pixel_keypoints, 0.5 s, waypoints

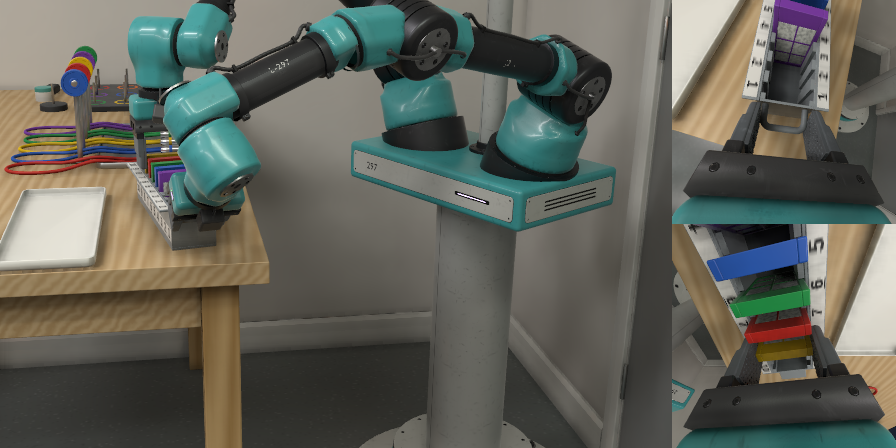R -286 -110 1613, -1 95 31, -94 10 -34, 59. L -202 -14 1413, -29 35 89, 93 -11 35, 54. Camera 1315, 1 -95 -32

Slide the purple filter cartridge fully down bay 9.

R324292500356396502299403498 L375435500383480499339487501
